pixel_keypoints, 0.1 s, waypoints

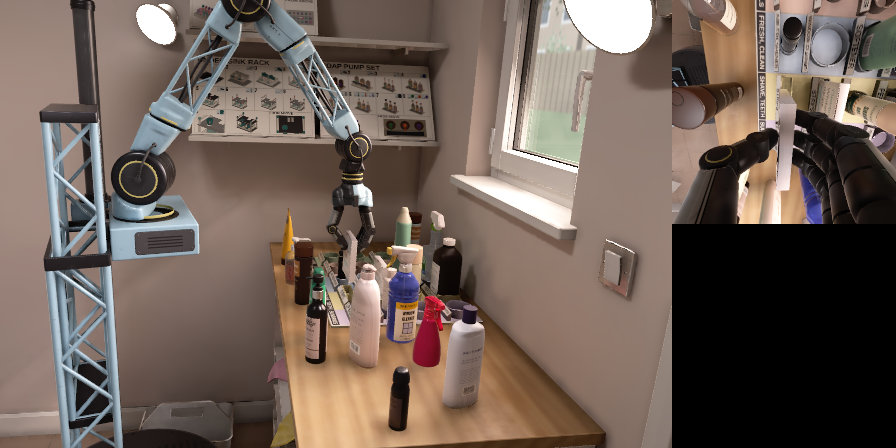R 42 54 1572, -2 97 25, 99 -2 15, 12, tips 0 -19 176, 30 16 178, 0 16 178, -30 16 178. Camera 644, 4 -97 -25

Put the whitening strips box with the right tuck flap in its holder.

R515481516511540517518540515t500510497i500495498m500496499r500494498
